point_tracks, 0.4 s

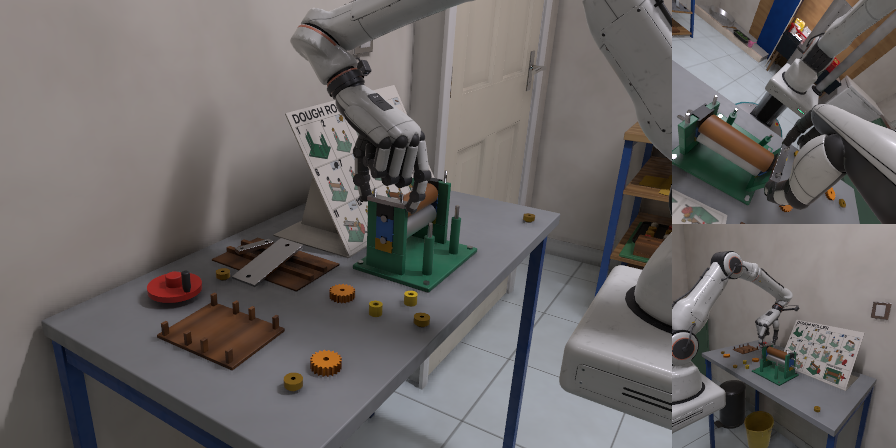R 92 -47 1030, -1 93 36, 81 22 -54, 48, tips 22 19 176, 22 111 178, 9 64 89, -14 61 80, -31 59 73. Base. Camera 496, 1 -93 -38
0: (391.3, 127.6, 0.987)
1: (371.5, 192.1, 1.049)
2: (405.1, 199.6, 1.012)
3: (0.022, 0.019, 0.176)
4: (0.022, 0.111, 0.178)
5: (0.009, 0.064, 0.089)
6: (-0.014, 0.061, 0.080)
7: (-0.031, 0.059, 0.073)
base: (0.000, 0.000, 0.000)

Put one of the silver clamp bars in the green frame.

0: (391.4, 128.1, 0.988)
1: (370.1, 192.2, 1.051)
2: (406.6, 200.5, 1.011)
3: (0.022, 0.014, 0.177)
4: (0.021, 0.117, 0.178)
5: (0.009, 0.064, 0.090)
6: (-0.014, 0.060, 0.081)
7: (-0.031, 0.059, 0.074)
